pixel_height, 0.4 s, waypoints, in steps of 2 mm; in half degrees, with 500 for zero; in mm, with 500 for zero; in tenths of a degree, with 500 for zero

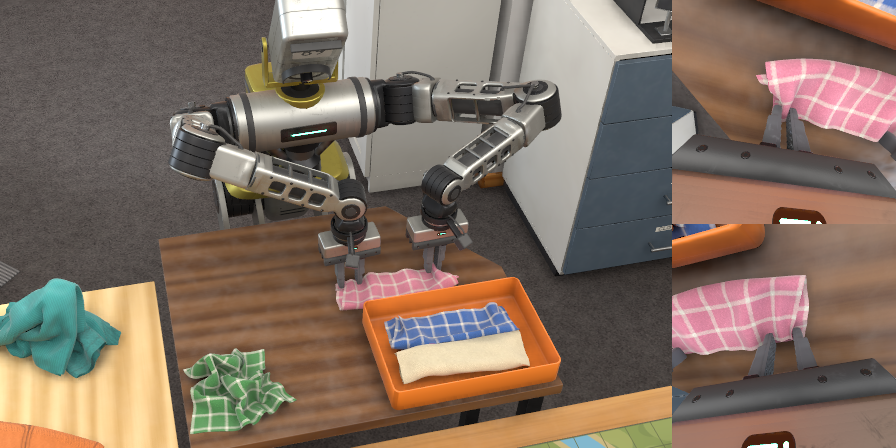R 57 1349 1325, 4 100 1, -96 4 -28, 25. L 224 1349 1369, 1 100 0, -96 0 -27, 9. Base. Camera 2164, 1 67 74, 100 -2 0

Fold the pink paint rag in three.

R344280407500500500508 L431265406500500500499 B500500500
